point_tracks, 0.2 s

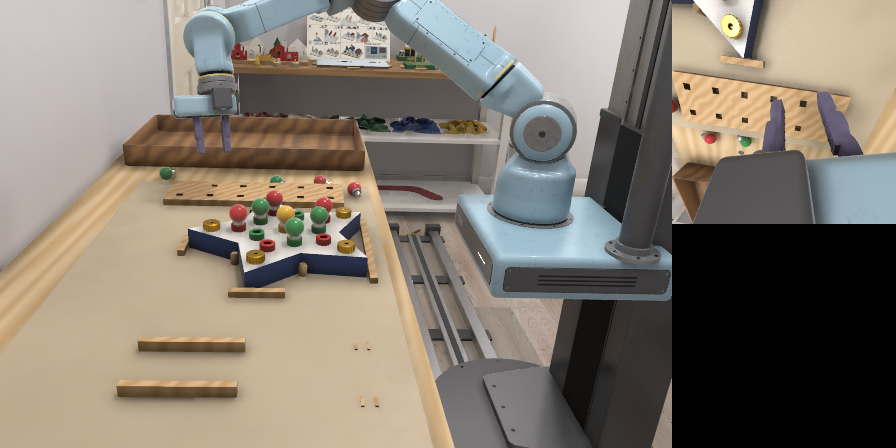R -198 -138 1077, 10 99 4, -93 11 -34, 33. Base. Camera 1181, 3 -92 -38
0: (214.9, 76.0, 1.071)
1: (237.2, 143.6, 1.086)
2: (207.1, 145.5, 1.068)
base: (0.000, 0.000, 0.000)

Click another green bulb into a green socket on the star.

0: (206.3, 71.3, 1.113)
1: (223.2, 137.6, 1.124)
2: (193.6, 137.8, 1.115)
